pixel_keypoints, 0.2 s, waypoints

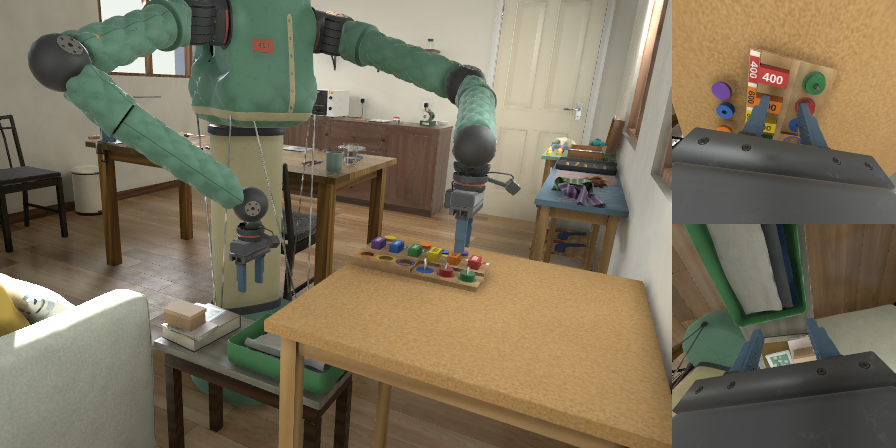R -220 151 1267, -5 96 28, -46 23 -86, 60. L 269 43 1046, -5 96 28, -45 23 -86, 39. Base. Camera 1151, 5 -96 -28

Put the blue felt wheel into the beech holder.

R414520500 L626441529616527529622516528 B500500500
